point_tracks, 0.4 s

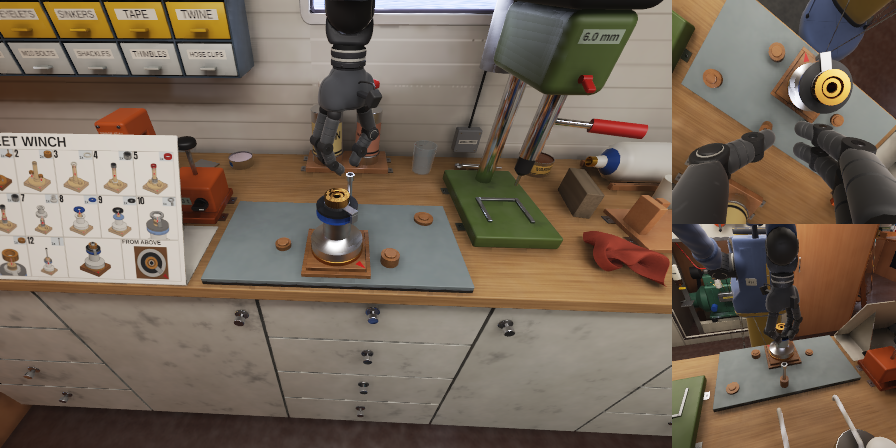R 20 -135 632, -1 78 63, -86 31 -40, 24, tips 0 -23 176, 15 23 178, -15 23 178. Camera 499, 0 -77 -63
0: (346.2, 99.4, 0.557)
1: (353.2, 156.4, 0.640)
2: (335.5, 161.2, 0.623)
3: (0.000, -0.023, 0.176)
4: (0.015, 0.023, 0.178)
5: (-0.015, 0.023, 0.178)

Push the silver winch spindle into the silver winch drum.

0: (350.5, 103.6, 0.618)
1: (353.3, 153.8, 0.708)
2: (343.3, 161.0, 0.678)
3: (0.000, -0.024, 0.177)
